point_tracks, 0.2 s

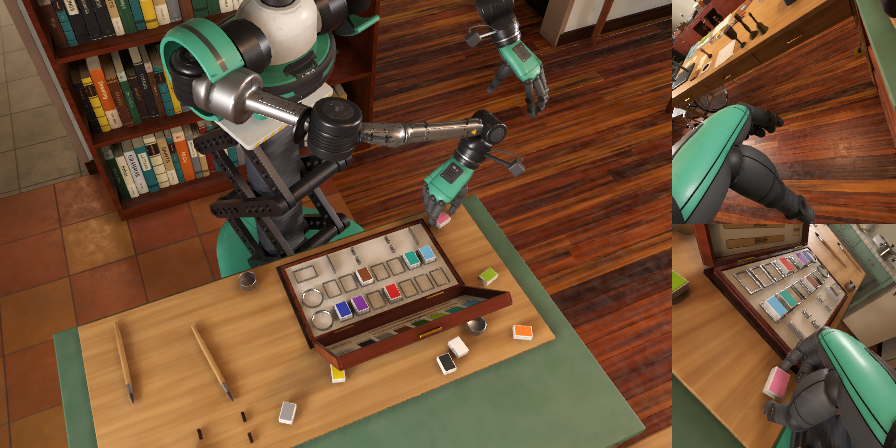R 238 -18 1340, -1 62 79, -78 49 -39, 26, tips 15 18 125, 15 75 126, 7 44 74, -10 40 66, -22 39 60. L 407 -286 1397, 1 62 79, -73 -54 43, 96, tips 15 12 123, 21 -106 124, 4 -106 125, -13 -107 122, -28 -104 102. Base. Camera 1075, 0 -61 -79
0: (450.6, 178.4, 1.246)
1: (449.5, 209.9, 1.349)
2: (434.7, 220.0, 1.331)
3: (0.015, 0.018, 0.125)
4: (0.015, 0.075, 0.126)
5: (0.007, 0.044, 0.074)
6: (-0.010, 0.040, 0.066)
7: (-0.022, 0.039, 0.060)
10: (523.5, 56.1, 1.302)
11: (490.1, 88.2, 1.422)
12: (532.7, 110.9, 1.372)
13: (0.015, 0.012, 0.123)
14: (0.021, -0.106, 0.124)
15: (0.004, -0.106, 0.125)
16: (-0.013, -0.107, 0.122)
17: (-0.028, -0.104, 0.102)
base: (0.000, 0.000, 0.000)

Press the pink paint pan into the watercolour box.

0: (450.6, 178.6, 1.246)
1: (449.2, 210.4, 1.349)
2: (435.2, 219.9, 1.332)
3: (0.015, 0.021, 0.125)
4: (0.015, 0.071, 0.126)
6: (-0.010, 0.041, 0.066)
7: (-0.021, 0.039, 0.059)
10: (523.5, 56.2, 1.302)
11: (490.1, 88.3, 1.422)
12: (532.7, 111.0, 1.372)
